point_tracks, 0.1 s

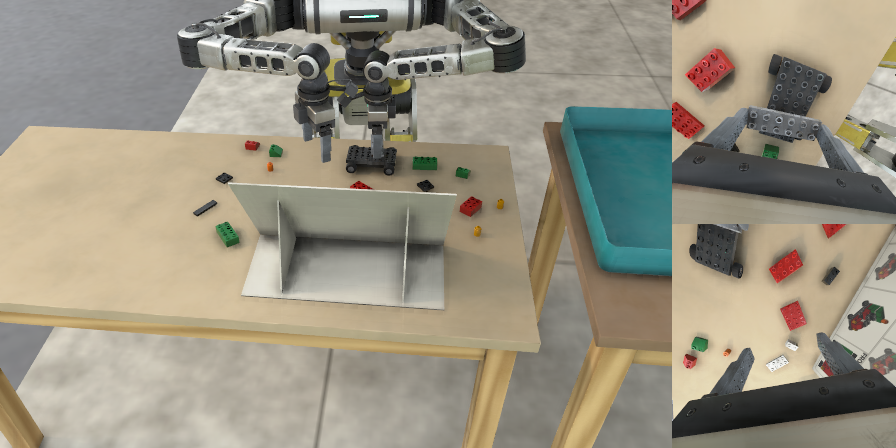R -44 -179 1411, 2 76 65, 44 58 -68, 88. L 105 -211 1577, 3 76 65, 3 -65 76, 95. Base. Camera 948, -3 -76 -65
0: (313.2, 98.6, 1.333)
1: (306.0, 133.7, 1.448)
2: (325.8, 156.8, 1.374)
10: (376.4, 99.5, 1.499)
11: (375.5, 128.9, 1.620)
12: (376.4, 153.6, 1.534)
base: (0.000, 0.000, 0.000)

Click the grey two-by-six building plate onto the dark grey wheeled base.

0: (313.9, 111.8, 1.344)
1: (314.5, 144.2, 1.463)
2: (318.2, 170.7, 1.382)
10: (369.2, 102.9, 1.512)
11: (370.9, 132.9, 1.629)
12: (367.0, 155.4, 1.551)
